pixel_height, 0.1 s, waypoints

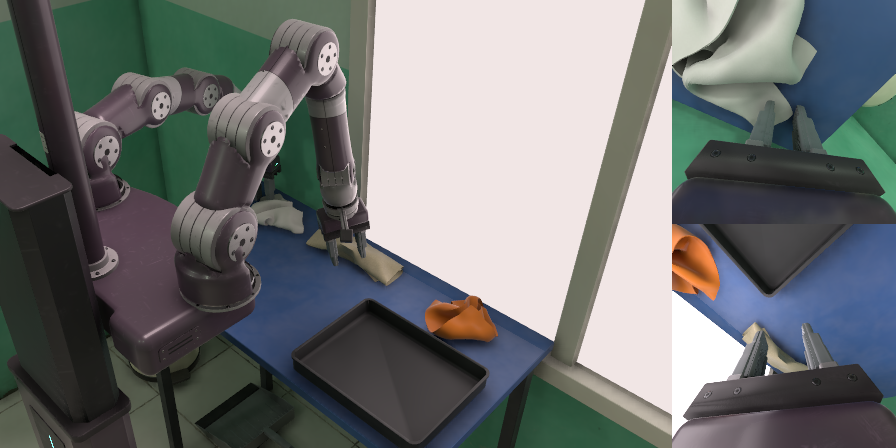R 37 891 1159, 12 98 12, -95 15 -28, 49. L -179 1027 1587, 5 100 -2, -91 5 42, 28. Base. Camera 1041, 1 58 82, 100 -1 0

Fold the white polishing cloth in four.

R347253150 L264196010501500501493 B500500500
